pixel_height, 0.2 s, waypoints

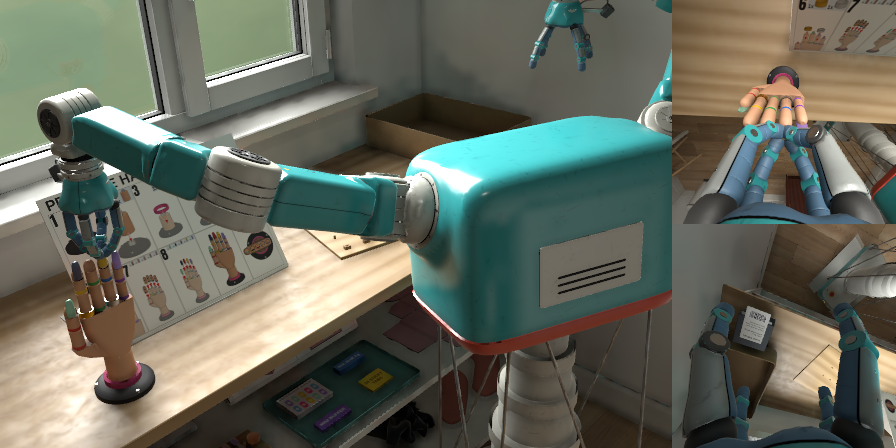R 468 469 1642, 0 100 0, -94 0 -35, 126, tips 0 -73 123, 72 0 123, 0 72 123, -72 0 123. L -398 540 1005, -1 100 -2, -1 2 100, 0, tips 0 5 122, 7 0 122, 0 -6 122, -7 0 122. Base. Camera 797, -3 46 89, 100 7 0

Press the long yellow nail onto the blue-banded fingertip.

R560058328 L100251254t499472474i462498456m499540451r540499451 B500500500
